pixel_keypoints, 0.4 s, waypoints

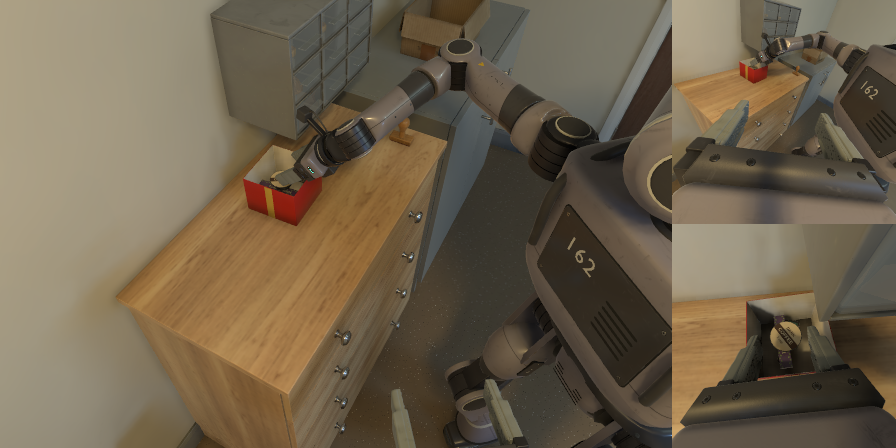R -99 -124 1096, -65 17 74, 42 -73 54, 64. L 120 195 548, -8 -53 84, 99 -10 3, 94. Camera 864, 0 -66 -75

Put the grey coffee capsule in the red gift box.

R511360429463417426484372442
